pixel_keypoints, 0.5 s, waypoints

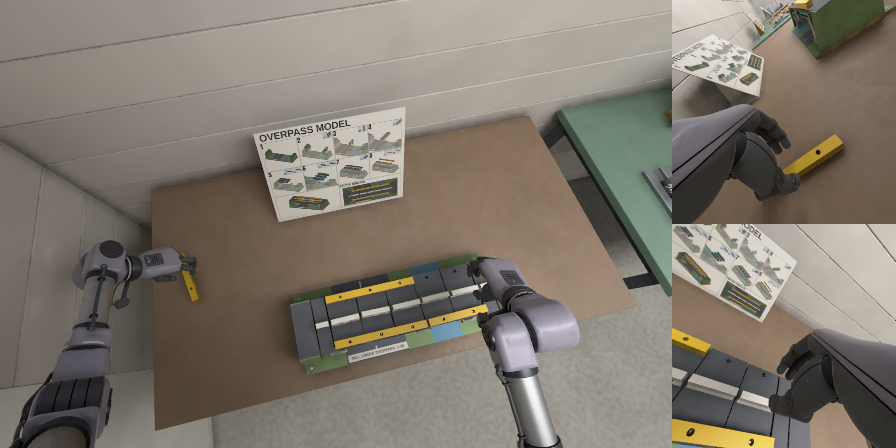R 330 139 726, 0 36 93, 0 -93 36, 30, tips 15 24 124, 22 69 125, 5 70 125, -11 40 66, -27 38 59. L -447 145 892, 0 36 93, -89 42 -17, 36, tips 15 -21 124, 23 -72 125, 5 -73 125, -11 -40 66, -27 -37 59. Base. Head 0 69. Camera 935, 0 -36 -93

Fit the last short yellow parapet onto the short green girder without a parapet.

R663570500639604498636569502t500500500i500500500m500501500r500500500l500500499 L330563531344583528358571526t500494500i500506500m500507500r500500500l500499500 B500500500 E499500
